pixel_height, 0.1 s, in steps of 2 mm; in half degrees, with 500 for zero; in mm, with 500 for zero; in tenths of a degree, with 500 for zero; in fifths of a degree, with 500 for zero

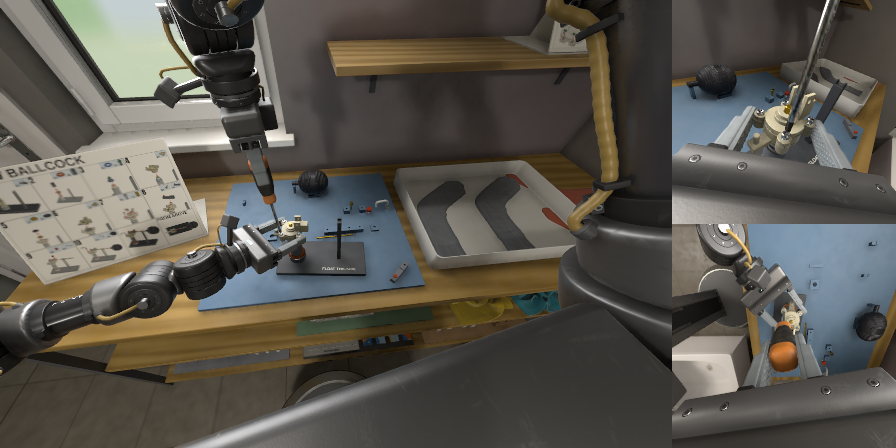R -133 242 328, 1 100 0, -33 0 94, 28. L -112 433 347, 70 22 68, 70 0 -72, 72. Base. Head -16 50. Camera 1399, 0 76 65, 100 0 0

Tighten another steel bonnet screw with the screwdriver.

R260171578499443500472 L290230482500500500490 B500500500
